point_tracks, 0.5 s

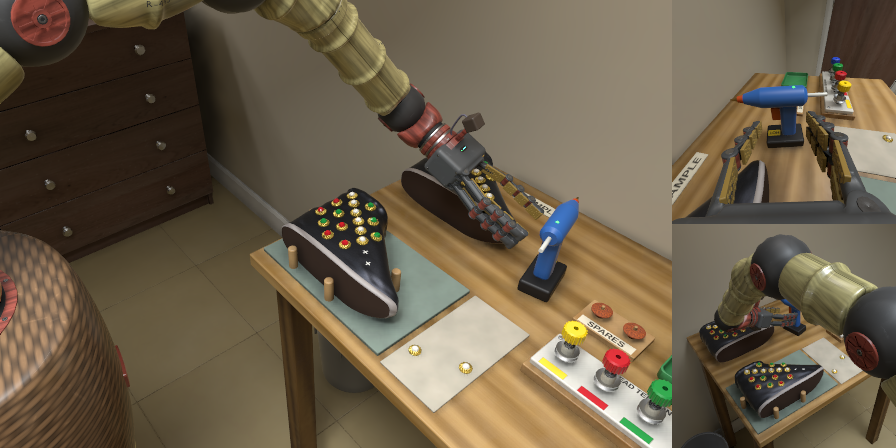R 306 -6 940, 70 70 -14, -62 50 -61, 72. Camera 694, 0 -78 -63
0: (467.4, 169.7, 0.956)
1: (532.2, 206.3, 0.968)
2: (509.0, 233.8, 0.912)

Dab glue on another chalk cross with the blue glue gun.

0: (477.5, 181.8, 0.949)
1: (542.6, 217.5, 0.962)
2: (521.2, 246.6, 0.905)
